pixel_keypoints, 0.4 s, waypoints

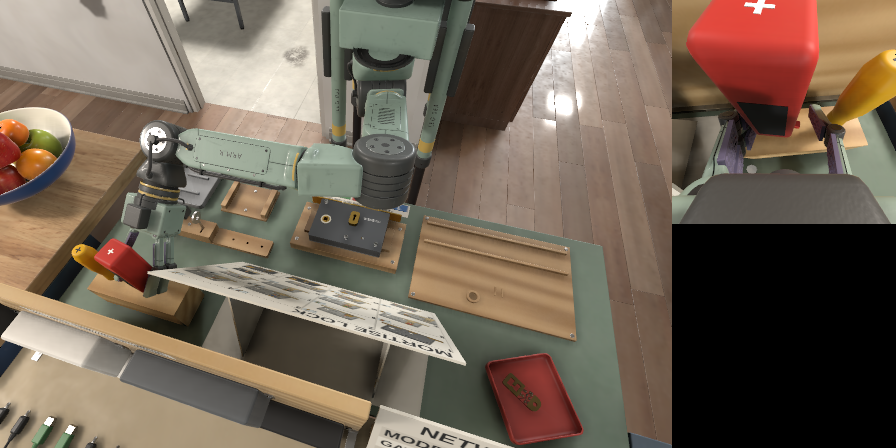R -351 98 618, -28 95 11, -93 -30 22, 64. Base. Camera 687, -2 -54 -84

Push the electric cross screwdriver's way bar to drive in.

R319484501321591502286568500 B500499500
